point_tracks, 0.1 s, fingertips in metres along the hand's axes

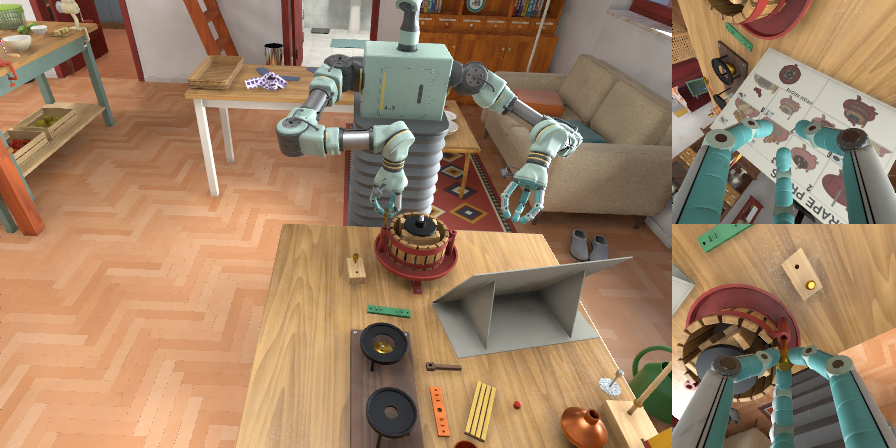R 153 -40 1258, -3 79 61, -47 -55 68, 12, tips 0 -13 146, 12 7 146, -13 7 146. L 500 -21 1168, -37 93 3, 39 13 91, 30, tips 0 23 146, 20 -12 147, -20 -12 146. Base. Camera 940, 3 -79 -61
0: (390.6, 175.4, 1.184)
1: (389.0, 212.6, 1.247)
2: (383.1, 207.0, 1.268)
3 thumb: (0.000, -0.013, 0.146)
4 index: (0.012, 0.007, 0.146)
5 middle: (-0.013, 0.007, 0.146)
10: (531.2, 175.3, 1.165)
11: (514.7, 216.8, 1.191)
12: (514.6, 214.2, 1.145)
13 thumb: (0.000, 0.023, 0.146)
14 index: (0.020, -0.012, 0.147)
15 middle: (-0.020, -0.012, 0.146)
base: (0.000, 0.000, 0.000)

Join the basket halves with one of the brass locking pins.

0: (390.6, 177.6, 1.187)
1: (388.0, 213.5, 1.254)
2: (384.3, 209.9, 1.268)
3 thumb: (0.000, 0.001, 0.139)
4 index: (-0.005, -0.004, 0.135)
5 middle: (0.005, -0.002, 0.135)
10: (531.3, 175.4, 1.165)
11: (514.7, 216.8, 1.191)
12: (514.7, 214.2, 1.145)
14 index: (0.019, -0.012, 0.147)
